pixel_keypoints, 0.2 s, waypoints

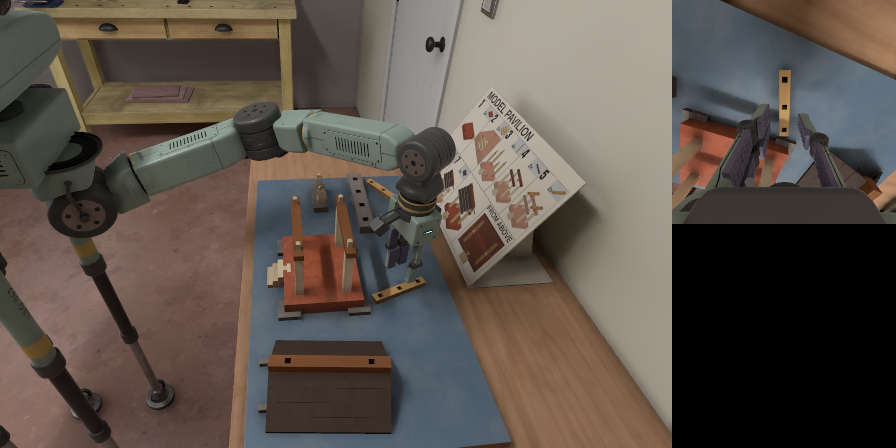R 129 80 804, -4 76 65, 45 59 -67, 36. Base. Camera 670, 3 -76 -65

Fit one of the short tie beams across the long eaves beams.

R575496507557553506574582506 B500500500
